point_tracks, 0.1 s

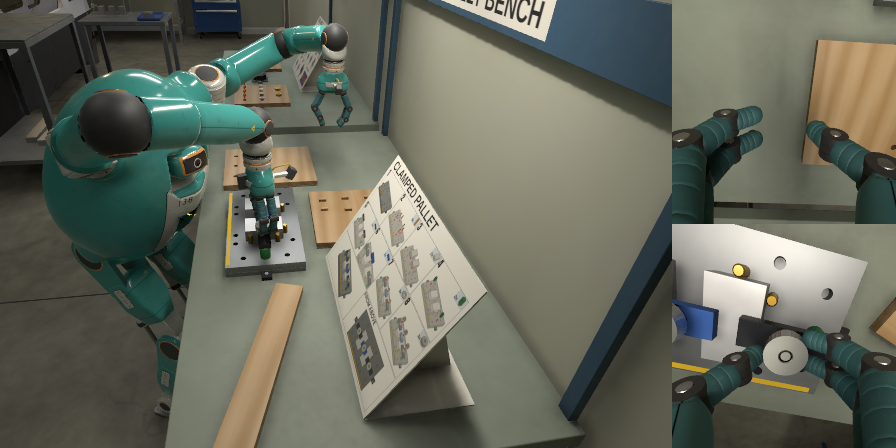R -167 -1 1001, -3 83 56, 44 51 -73, 31, tips 0 -25 146, 12 23 147, -12 23 147. L -14 -310 1319, -4 82 56, -98 7 -17, 36, tips 0 28 146, 12 -26 146, -12 -26 147. Base. Camera 663, 3 -83 -56
0: (258.0, 175.6, 0.934)
1: (258.3, 216.8, 1.020)
2: (265.4, 228.2, 0.983)
3: (0.000, -0.025, 0.146)
4: (0.012, 0.023, 0.147)
5: (-0.012, 0.023, 0.147)
10: (332.0, 79.4, 1.251)
11: (321.2, 120.0, 1.314)
12: (339.6, 119.5, 1.323)
13: (0.000, 0.028, 0.146)
14: (0.012, -0.026, 0.146)
15: (-0.012, -0.026, 0.147)
base: (0.000, 0.000, 0.000)

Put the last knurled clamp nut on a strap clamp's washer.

0: (257.5, 175.7, 0.933)
1: (253.2, 217.6, 1.016)
2: (269.7, 227.5, 0.985)
3: (0.000, -0.028, 0.146)
4: (0.012, 0.027, 0.147)
5: (-0.012, 0.026, 0.147)
10: (332.1, 79.4, 1.251)
11: (321.2, 120.0, 1.314)
12: (339.8, 119.5, 1.323)
